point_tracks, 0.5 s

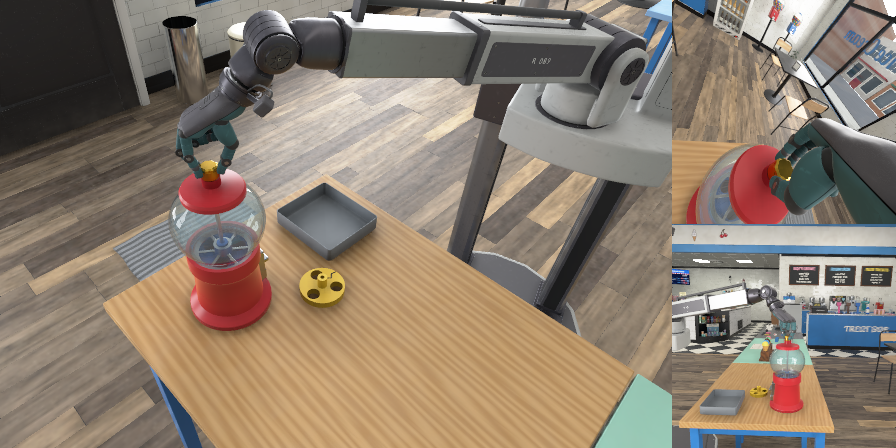R -207 -93 801, -3 74 68, -99 6 -12, 20, tips 16 32 121, 23 66 122, 5 67 123, -8 29 71, -16 30 61. Base. Camera 835, 3 -73 -68
0: (197.9, 100.8, 0.720)
1: (221.6, 166.1, 0.803)
2: (197.1, 167.3, 0.798)
3: (0.016, 0.032, 0.121)
4: (0.023, 0.066, 0.122)
5: (0.005, 0.067, 0.123)
6: (-0.008, 0.029, 0.071)
7: (-0.016, 0.030, 0.061)
base: (0.000, 0.000, 0.000)

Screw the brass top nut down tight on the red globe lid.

0: (196.4, 101.6, 0.718)
1: (212.2, 171.2, 0.793)
2: (204.1, 163.2, 0.808)
3: (0.015, 0.037, 0.119)
4: (0.022, 0.063, 0.121)
5: (0.006, 0.060, 0.120)
6: (-0.008, 0.028, 0.063)
7: (-0.017, 0.031, 0.056)
